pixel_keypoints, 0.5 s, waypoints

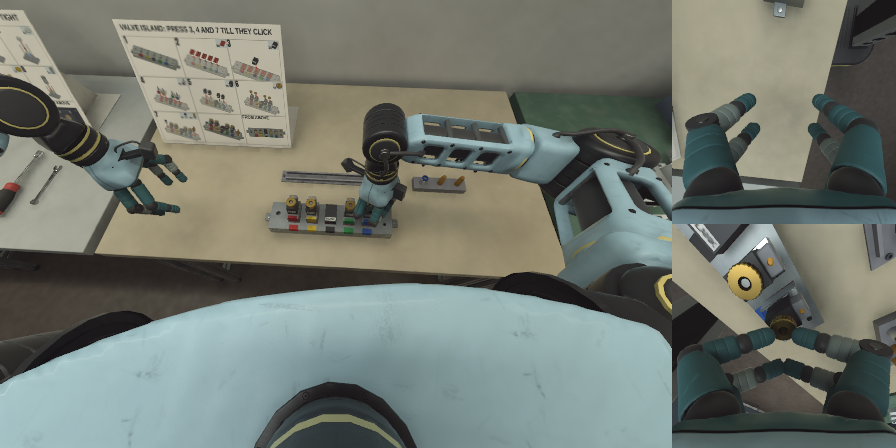R 100 -30 534, 12 48 87, 60 -73 32, 13, tips 19 -15 108, 19 15 108, -19 5 108, -19 -7 108. L -351 -64 472, 21 37 90, 7 92 -39, 58, tips 19 37 131, 19 -37 131, -19 -36 131, -19 37 131. Base. Camera 574, 0 -40 -92

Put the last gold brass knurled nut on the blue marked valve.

R542432505530485508538485488t500503499i500495498m500496497r500503498 L269399501330480498338428503t500500500i500500500m500500500r500500500 B500500500
